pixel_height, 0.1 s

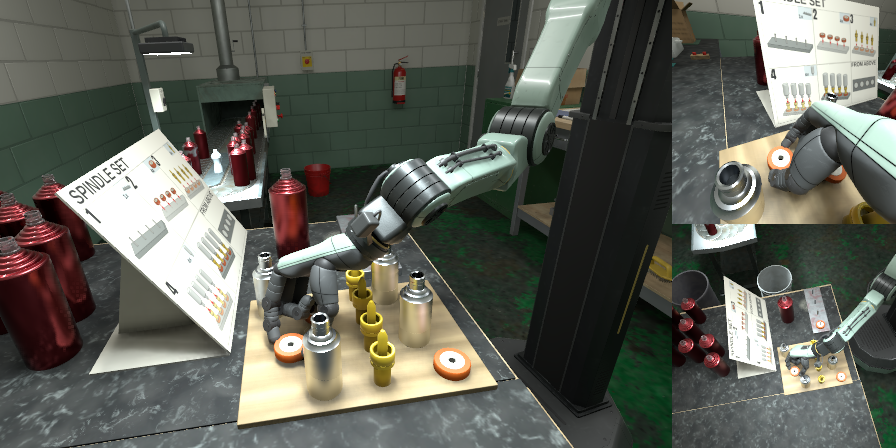R -78 357 412, -26 87 -43, -84 2 54, 25, tips 19 25 149, 20 85 150, 8 52 87, -14 49 78. Base. Camera 391, -2 41 91, 100 4 0

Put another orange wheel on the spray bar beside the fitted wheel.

R289315069499498500484t502525494i504477494m500500496r500500496 B500500500
